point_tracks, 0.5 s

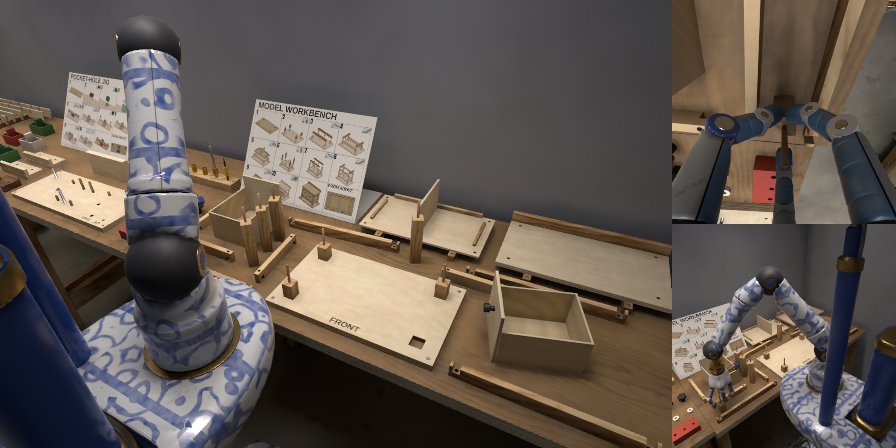R -400 28 1108, 4 83 56, -78 37 -50, 28, tips 0 -10 147, 9 5 147, -40 23 147. Base. Camera 697, -5 -82 -56
0: (167.2, 193.3, 1.041)
1: (188.3, 230.2, 1.120)
2: (170.2, 237.5, 1.096)
3: (0.000, -0.010, 0.147)
4: (0.009, 0.005, 0.147)
5: (-0.040, 0.023, 0.147)
base: (0.000, 0.000, 0.000)

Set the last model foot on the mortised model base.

0: (168.8, 202.0, 1.054)
1: (189.6, 237.6, 1.134)
2: (171.6, 245.0, 1.110)
3: (0.000, -0.010, 0.146)
4: (0.008, 0.005, 0.147)
5: (-0.041, 0.024, 0.147)
